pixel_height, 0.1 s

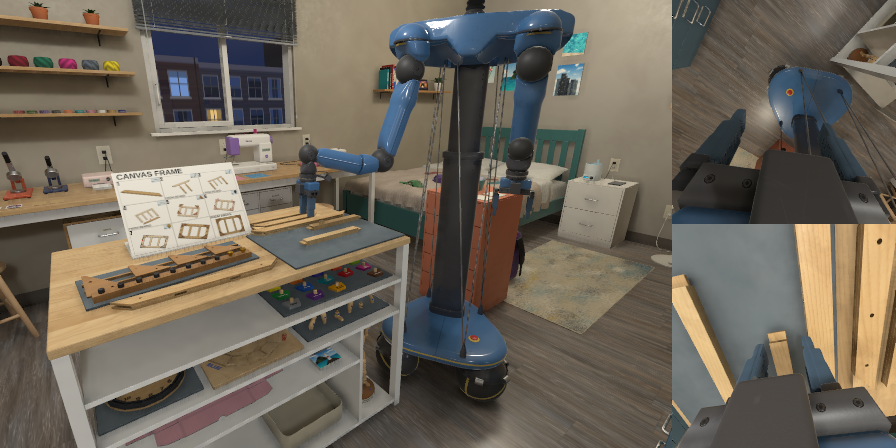R -117 389 1339, -6 100 -4, -61 0 79, 46. L 615 356 1196, 0 100 0, -92 0 40, 94. Base. Camera 472, 0 31 95, 100 1 0

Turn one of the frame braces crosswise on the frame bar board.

R310215085496500506500 L510212115 B500500500
